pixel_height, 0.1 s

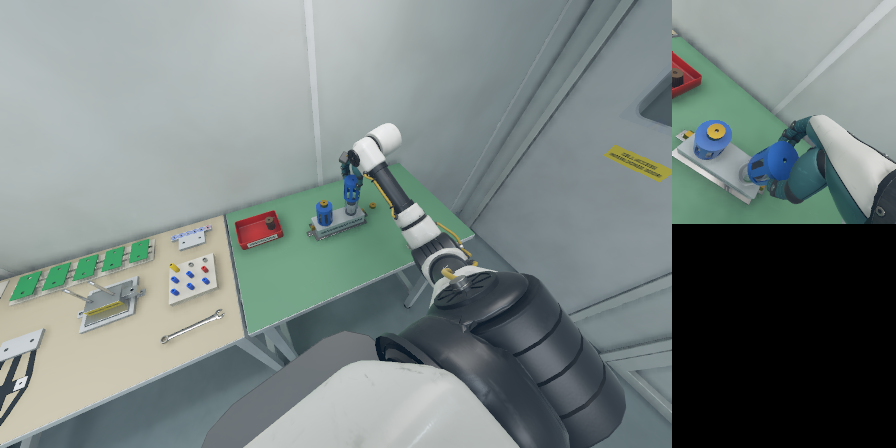R 55 496 603, 1 100 0, -48 0 88, 52, tips 14 13 124, 24 80 125, 6 80 125, -10 42 56, -22 42 51. Base. Head -34 50. Camera 701, 0 77 64, 100 0 0

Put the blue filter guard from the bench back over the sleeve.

R351182197501500499485t502521497i499490499m500489498r500500501l501499501 B500500500
